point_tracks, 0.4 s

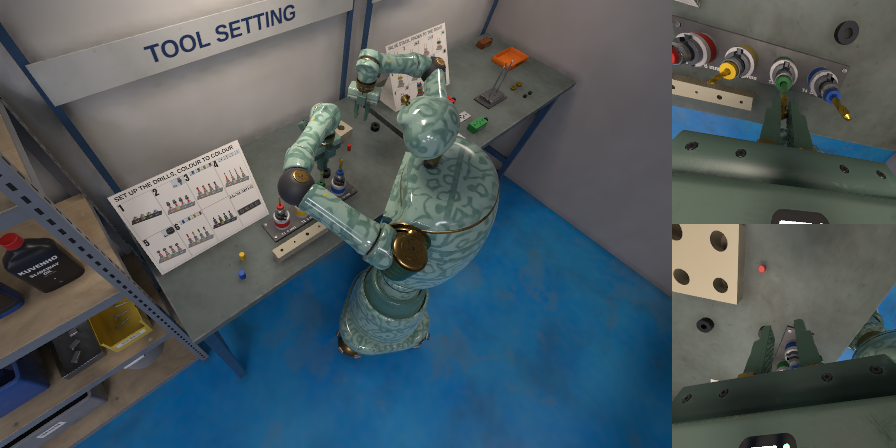R 94 -411 1275, -7 55 83, 95 30 -12, 26. L -47 -201 1168, -8 55 83, 75 -51 41, 9. Base. Camera 1069, 7 -55 -83
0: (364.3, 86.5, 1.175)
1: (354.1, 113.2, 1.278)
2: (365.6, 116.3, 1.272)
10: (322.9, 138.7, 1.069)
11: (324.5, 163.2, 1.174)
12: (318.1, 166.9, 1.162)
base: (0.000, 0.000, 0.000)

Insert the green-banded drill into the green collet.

10: (322.8, 140.2, 1.073)
11: (323.4, 165.0, 1.177)
12: (319.0, 167.5, 1.168)
